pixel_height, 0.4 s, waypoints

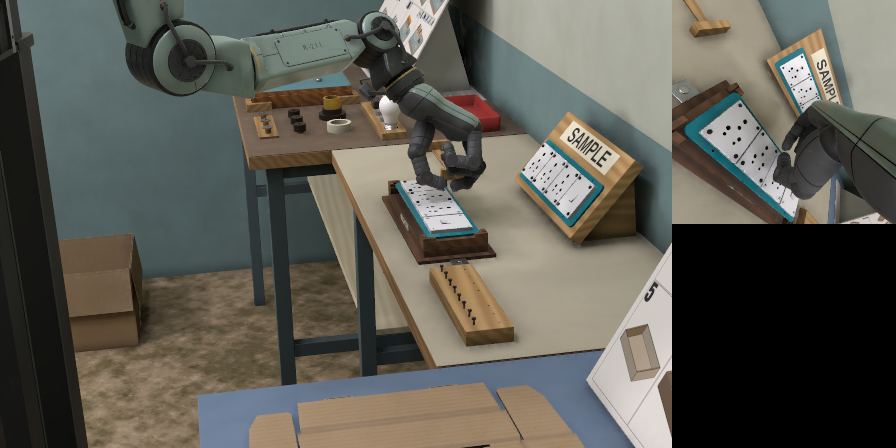R 149 564 1602, -4 88 -46, 98 11 14, 0, tips 22 44 128, 24 69 131, 8 53 90, -13 49 79. Base. Camera 619, -2 36 93, 100 4 0

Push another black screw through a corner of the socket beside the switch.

R442194050505500488500t500500500i500500500m500500500r500500500 B500500500
